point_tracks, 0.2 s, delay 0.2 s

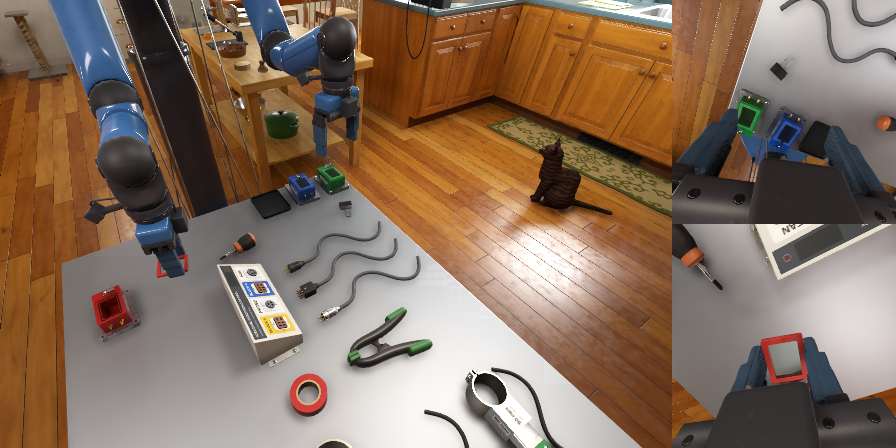R -309 71 658, 0 74 68, 30 65 -70, 41. L 2 -195 813, 0 74 67, -69 48 -53, 94. Base. Camera 1406, 0 -74 -67
0: (152.0, 212.9, 0.577)
1: (175.2, 248.8, 0.679)
2: (174.3, 271.8, 0.636)
10: (336.2, 90.7, 0.733)
11: (318.7, 149.9, 0.783)
12: (351.9, 132.9, 0.844)
base: (0.000, 0.000, 0.000)

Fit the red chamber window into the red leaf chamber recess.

0: (136.5, 219.8, 0.571)
1: (164.1, 255.8, 0.672)
2: (158.4, 277.7, 0.632)
10: (335.9, 90.8, 0.732)
11: (318.5, 150.1, 0.783)
12: (351.7, 133.0, 0.843)
